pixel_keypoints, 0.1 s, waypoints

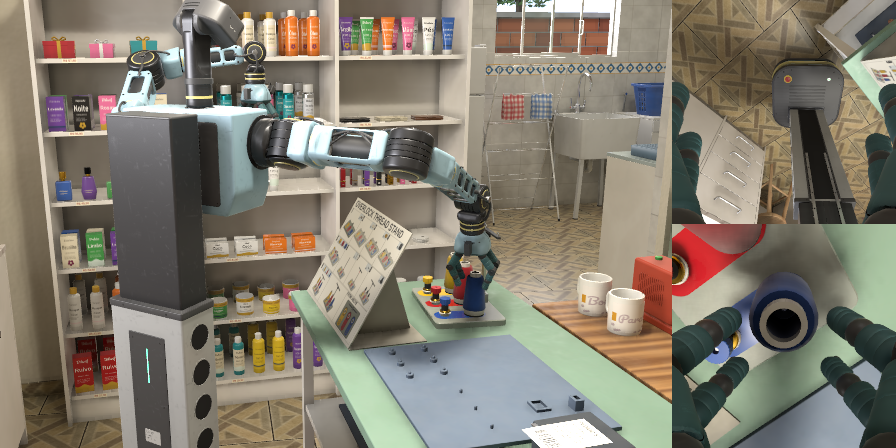R 338 136 1772, 10 90 42, 91 9 -41, 51, tips 19 -33 131, 19 34 131, -19 33 131, -19 -33 131. L -231 -273 2096, 0 97 24, 87 11 -48, 112, tips 19 66 131, 19 -66 131, -19 -66 131, -19 66 131. Base. Camera 672, -1 -97 -24

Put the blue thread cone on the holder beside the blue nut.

R636506493624569492651575493t500499500i500500500m500500500r500500500 L419297500439361500402357500 B501500500
